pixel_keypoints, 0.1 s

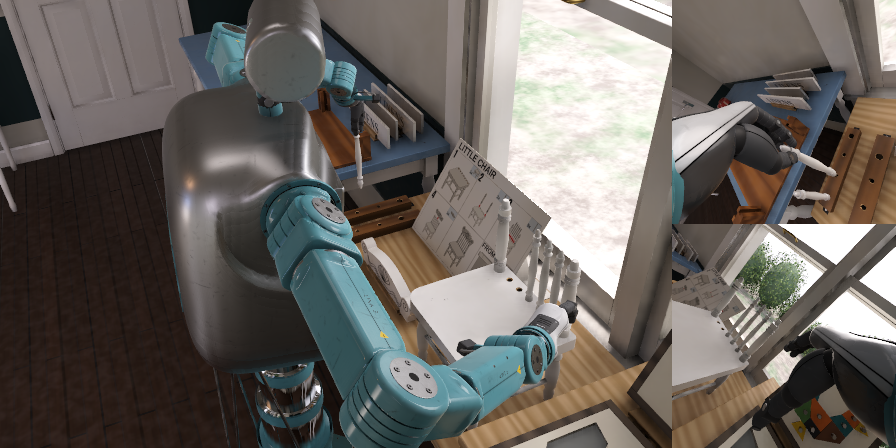R 353 200 1133, 33 52 79, 54 -79 29, 96, tips 15 -12 123, 21 106 124, 4 106 125. L 56 -259 1862, 7 80 60, -13 60 -79, 5, tips 15 -36 124, 25 -55 125, 5 -58 126. Base. Camera 1216, -7 -80 -59

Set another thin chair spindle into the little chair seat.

R704634500 L525285473526350475528345472t502483494i497509496m500509496 B500500500
